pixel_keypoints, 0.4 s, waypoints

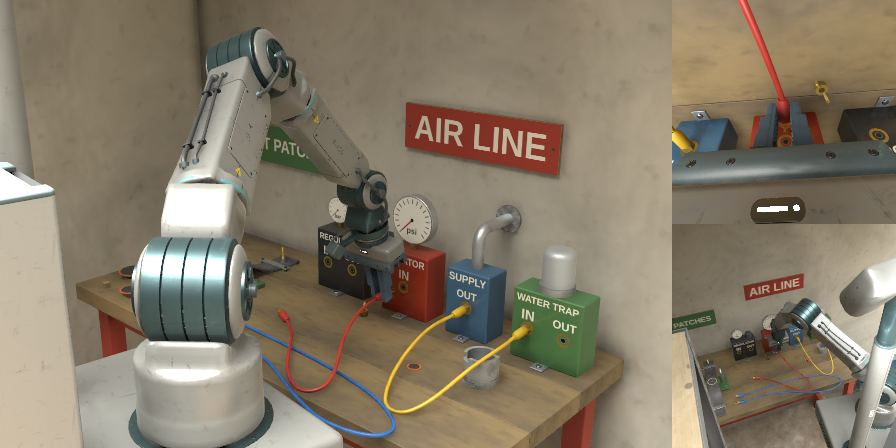R 85 128 1513, 18 85 49, -74 -22 64, 13. Camera 660, 0 -95 -31

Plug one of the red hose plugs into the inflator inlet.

R535521501549604504541599498
